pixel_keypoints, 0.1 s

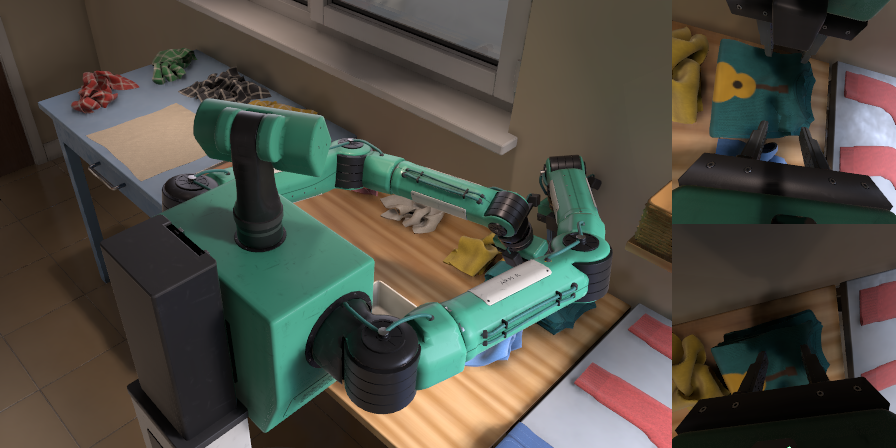R 530 60 1525, 17 83 53, 62 33 -71, 48. L 438 104 1448, 46 60 65, 61 31 -72, 46. Base. Camera 1114, 0 -78 -62

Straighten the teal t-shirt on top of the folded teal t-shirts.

R732479495718535496744551496 L687527499714584500688566499 B500500500
